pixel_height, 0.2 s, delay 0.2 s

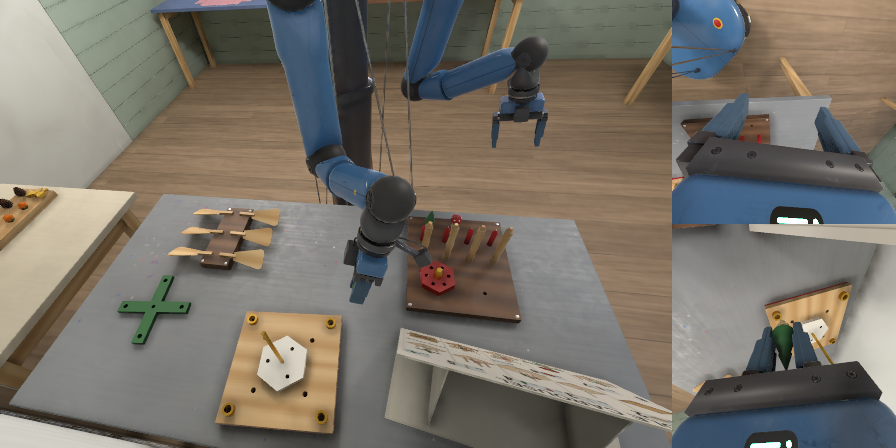R -2 564 307, -27 94 -20, -6 -22 -97, 27. L 459 548 744, 15 98 -13, 94 -18 -30, 94. Base. Camera 721, -6 76 65, 100 8 0

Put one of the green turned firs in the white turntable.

R315319127518519505473 L514140173 B500500500
